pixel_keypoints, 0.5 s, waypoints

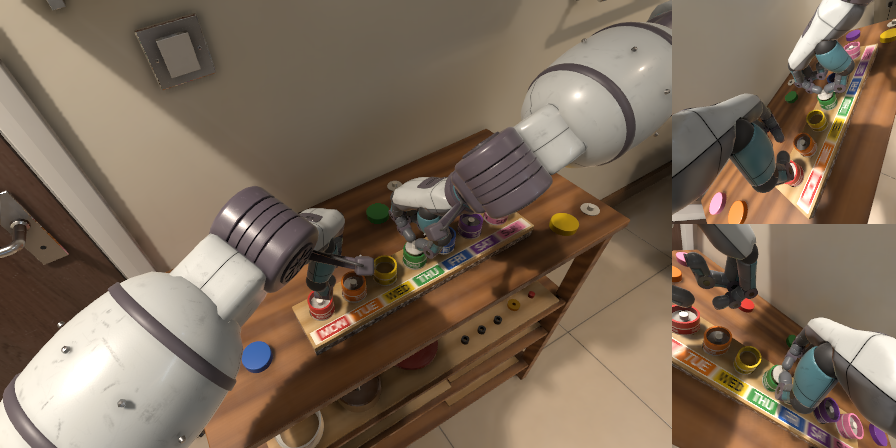R 143 33 689, 12 68 73, -53 -58 62, 0, tips 25 44 134, 27 70 136, 9 55 83. L -9 81 626, 11 68 73, -15 73 -66, 7, tips 24 -38 133, 27 -78 136, 9 -54 93. Camera 609, -11 -68 -73

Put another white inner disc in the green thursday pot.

R582459513583538511576527511t501503499i500498499m500500499 L484497500492585499495564499t500500500i500500500m500500500
